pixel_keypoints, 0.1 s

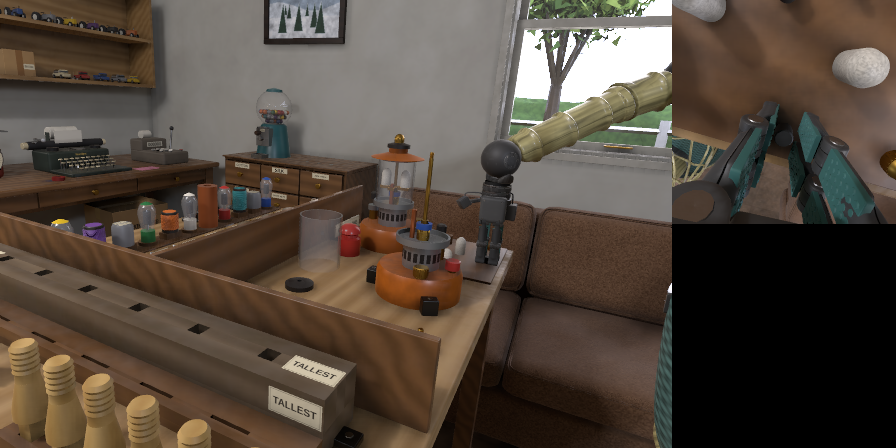R 366 74 1069, -4 96 26, 43 -22 88, 22. Camera 358, 5 -96 -27

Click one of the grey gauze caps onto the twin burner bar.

R656472500650546509650542491
